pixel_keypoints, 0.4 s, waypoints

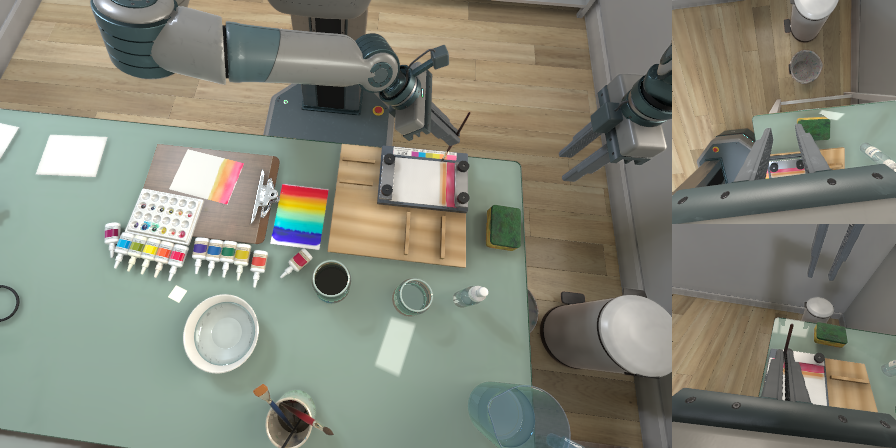R 243 -183 727, 71 30 64, -11 94 -31, 5. L 445 -114 658, 1 32 95, -8 95 -31, 40. Base. Camera 770, -1 -32 -95

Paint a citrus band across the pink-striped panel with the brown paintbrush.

R582327506613365504613376507 L780354500 B500500500
